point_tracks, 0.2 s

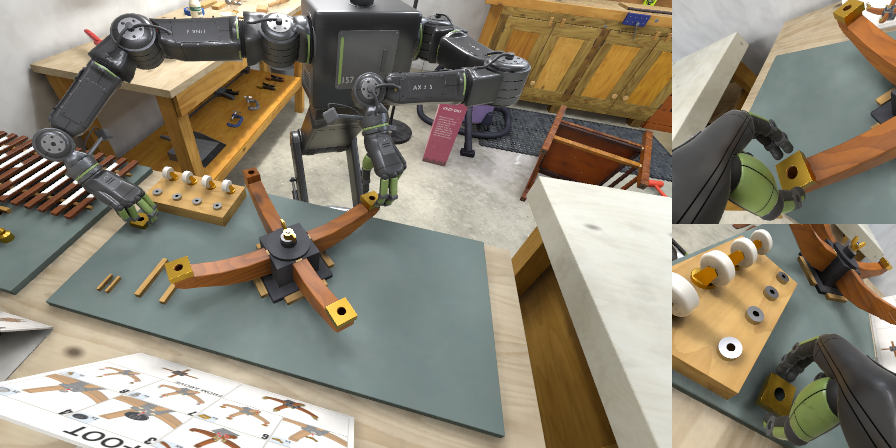R -499 -19 800, -6 69 72, 97 21 -12, 46, tips 15 16 124, 24 77 126, 6 77 126, -10 40 65, -21 39 59. L 88 -68 732, -10 70 71, -51 -65 56, 40, tips 15 -18 125, 24 -73 125, 7 -73 125, -10 -43 56, -22 -42 51. Base. Camera 1385, 7 -69 -72
0: (118.6, 178.1, 0.714)
1: (127.6, 212.8, 0.804)
2: (150.7, 218.3, 0.796)
3: (0.015, 0.016, 0.124)
4: (0.024, 0.077, 0.126)
5: (0.006, 0.077, 0.126)
6: (-0.010, 0.040, 0.065)
7: (-0.021, 0.039, 0.059)
10: (383.8, 149.2, 0.646)
11: (365.4, 186.2, 0.749)
12: (380.3, 201.6, 0.715)
13: (0.015, -0.018, 0.125)
14: (0.024, -0.073, 0.125)
15: (0.007, -0.073, 0.125)
16: (-0.010, -0.043, 0.056)
17: (-0.022, -0.042, 0.051)
base: (0.000, 0.000, 0.000)

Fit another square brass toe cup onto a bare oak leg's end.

0: (119.2, 180.0, 0.718)
1: (129.5, 214.7, 0.808)
2: (149.6, 219.5, 0.801)
3: (0.015, 0.020, 0.124)
4: (0.024, 0.071, 0.126)
5: (0.006, 0.072, 0.126)
10: (400.5, 142.4, 0.629)
11: (377.4, 179.0, 0.736)
12: (398.2, 199.1, 0.693)
13: (0.015, -0.010, 0.125)
14: (0.024, -0.083, 0.125)
15: (0.007, -0.083, 0.125)
16: (-0.010, -0.041, 0.060)
17: (-0.022, -0.040, 0.054)
